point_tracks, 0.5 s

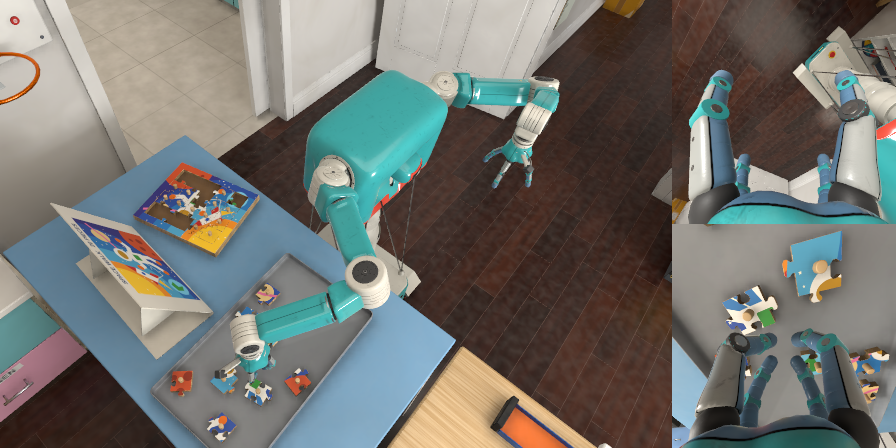R -205 363 1213, -5 57 82, 9 -82 57, 26, tips 0 -20 123, 20 0 123, 0 20 123, -20 0 123. L 523 -162 1449, -5 57 82, -65 60 -46, 126, tips 0 73 123, 73 0 123, 0 -73 123, -73 0 123. Base. Camera 1277, 5 -57 -82
0: (250.5, 348.2, 1.114)
1: (253.3, 373.5, 1.200)
2: (256.8, 355.7, 1.226)
3: (0.000, -0.020, 0.123)
4: (0.020, 0.000, 0.123)
5: (0.000, 0.020, 0.123)
6: (-0.020, 0.000, 0.123)
10: (520.1, 142.2, 1.351)
11: (493.9, 183.7, 1.415)
12: (516.8, 157.3, 1.483)
13: (0.000, 0.073, 0.123)
14: (0.073, 0.000, 0.123)
15: (0.000, -0.073, 0.123)
16: (-0.073, 0.000, 0.123)
base: (0.000, 0.000, 0.000)

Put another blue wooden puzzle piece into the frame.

0: (250.8, 370.8, 1.088)
1: (254.5, 395.1, 1.174)
2: (256.1, 376.5, 1.200)
3: (0.000, -0.019, 0.123)
4: (0.021, 0.000, 0.124)
6: (-0.020, 0.000, 0.124)
10: (520.1, 142.2, 1.351)
11: (493.9, 183.7, 1.416)
12: (516.8, 157.3, 1.483)
